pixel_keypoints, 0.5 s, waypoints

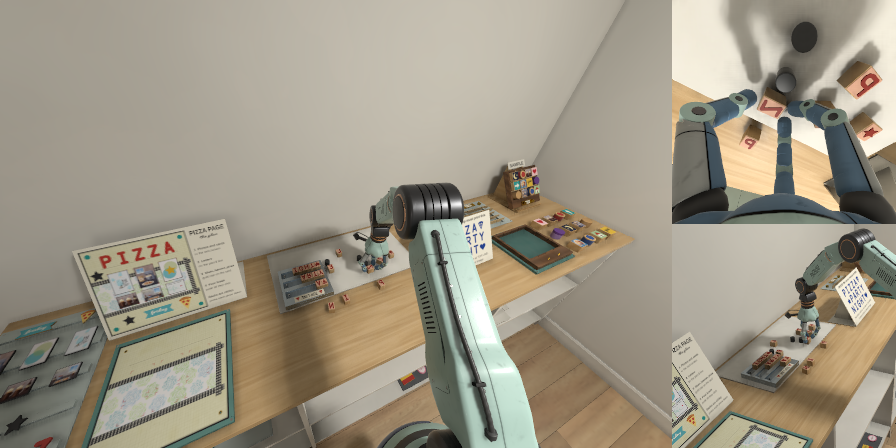R 154 170 918, 0 79 62, 89 -27 36, 30, tips 0 -43 146, 12 7 146, -11 7 146. Base. Camera 736, 0 -79 -62

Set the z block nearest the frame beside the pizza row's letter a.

R540529502532563504540558500t500509500i497498500m503498500 B500500500
